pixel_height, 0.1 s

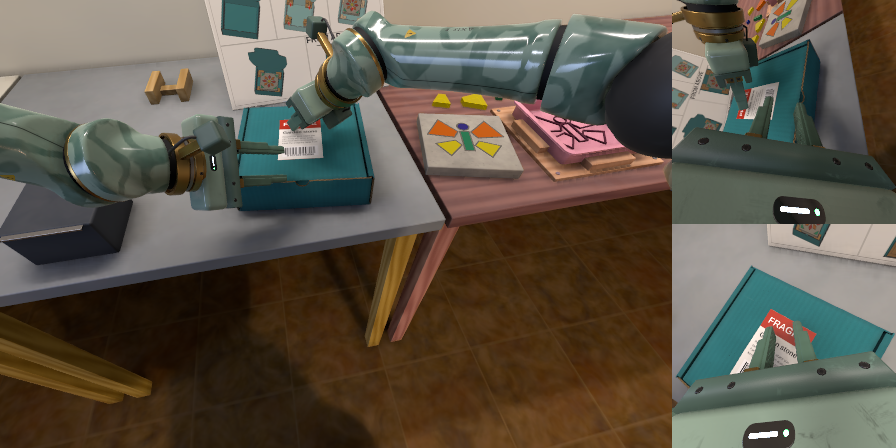R -63 326 495, -49 73 47, 69 0 72, 25. L -90 307 351, 68 48 55, 6 71 -70, 30. Base. Head 0 52. Camera 408, 0 79 62, 100 0 0

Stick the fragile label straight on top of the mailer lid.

R301120079499500500501 L279179077497496505500 B500500500
